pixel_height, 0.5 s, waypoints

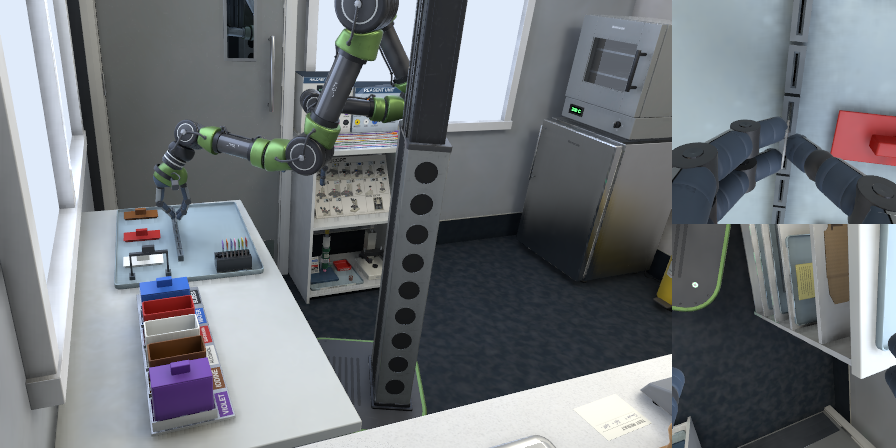R -64 618 1679, -35 92 -18, -87 -39 -29, 126, tips 0 -75 146, 12 74 147, -12 74 147. L -413 663 1418, 6 100 3, -94 7 -33, 0, tips 0 8 146, 12 -6 148, -12 -7 147. Base. Camera 746, 3 43 90, 100 -7 0

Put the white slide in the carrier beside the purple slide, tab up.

R302173128501500500500i500500500m500500500 L174204108500501499500t500483490i500513493m500511494
